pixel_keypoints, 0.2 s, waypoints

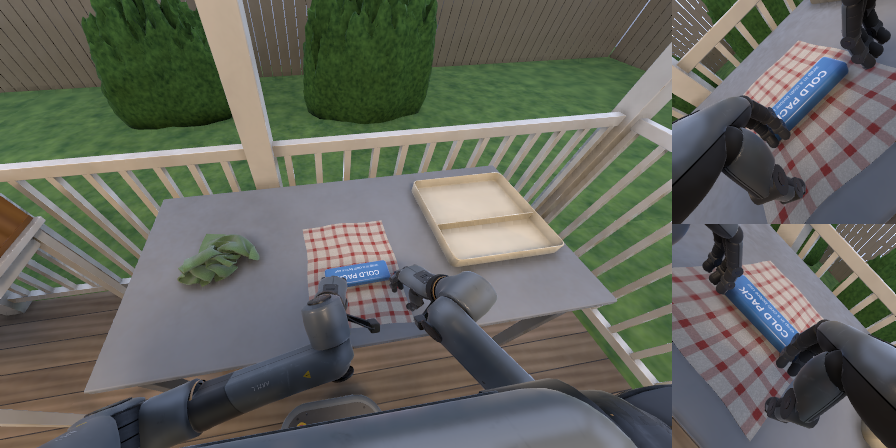R 178 190 648, -1 66 76, -41 -69 59, 39, tips 17 20 123, 26 75 125, 6 75 124, -15 75 121. L 6 210 641, 2 65 76, -3 76 -64, 52, tips 17 -14 124, 27 -82 125, 6 -83 125, -16 -82 121. Base. Head -8 50. Camera 1477, 0 -64 -77

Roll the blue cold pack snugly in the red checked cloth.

R568587506565636501552602510t500499500i500500500m500500500r500500500 L494602484495651489498614482t500498500i500505500m500505500r500505500 B500500500
